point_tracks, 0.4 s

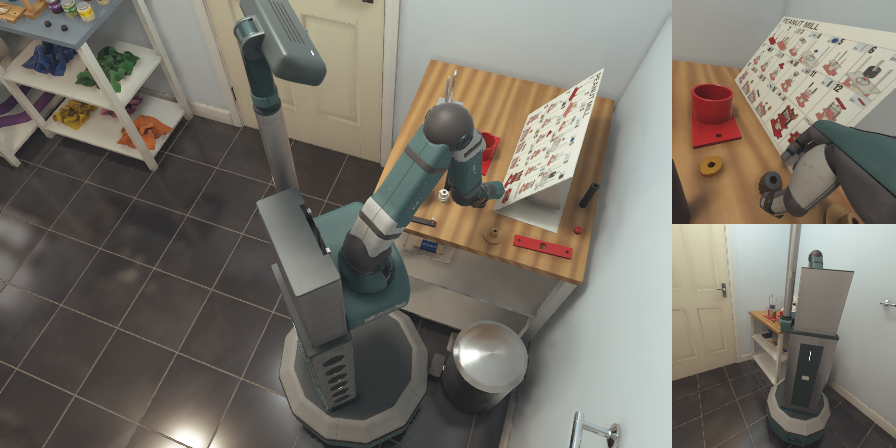R 441 -85 1552, -2 17 98, 98 -20 5, 33, tips 15 14 124, 15 80 126, 6 43 74. Base. Camera 2125, -6 -51 -86
0: (494.2, 185.2, 1.434)
1: (473.0, 196.6, 1.550)
2: (489.9, 193.2, 1.553)
3: (0.015, 0.014, 0.124)
4: (0.015, 0.080, 0.126)
5: (0.006, 0.043, 0.074)
base: (0.000, 0.000, 0.000)

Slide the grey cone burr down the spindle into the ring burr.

0: (493.2, 187.9, 1.445)
1: (472.2, 199.1, 1.562)
2: (489.0, 195.7, 1.565)
3: (0.015, 0.013, 0.124)
